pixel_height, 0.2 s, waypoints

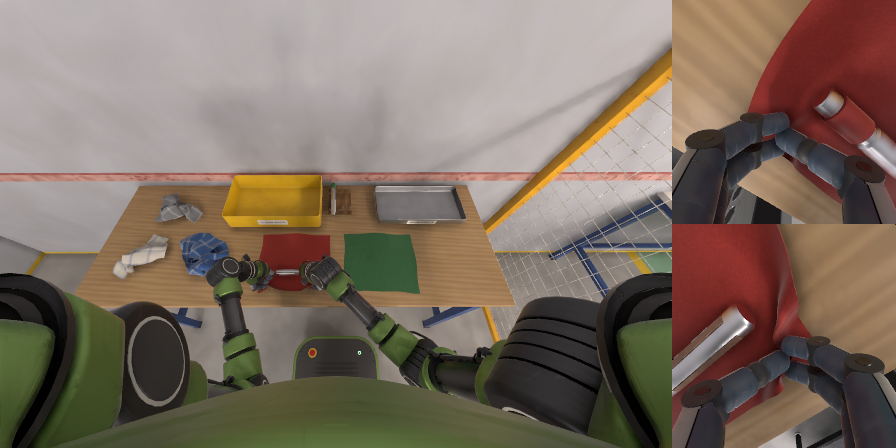R -83 867 266, 2 100 -1, 83 -2 -56, 0, tips 0 -4 140, 12 7 144, -12 7 143. L -278 868 268, -1 100 -1, 82 2 57, 0, tips 0 2 139, 12 -5 142, -12 -5 142. Base. Head 0 58. Camera 882, 0 85 53, 100 0 0

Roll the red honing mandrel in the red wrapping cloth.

R314282014t500496504i500501502m500501501 L264281014500500500500t500506505i500498502m500498502 B500500500
